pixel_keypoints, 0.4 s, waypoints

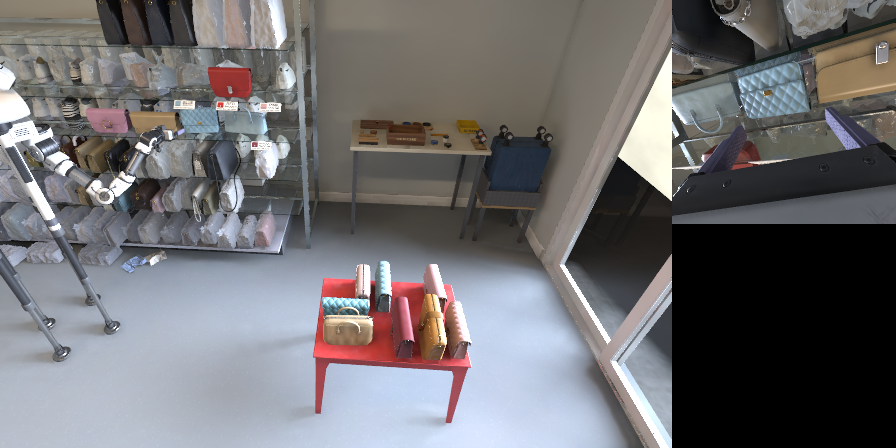R -939 -543 2158, 21 -45 87, -98 -13 17, 110. Base. Camera 1969, 1 -81 -59

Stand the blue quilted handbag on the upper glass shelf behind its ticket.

R338352550359347548339344548
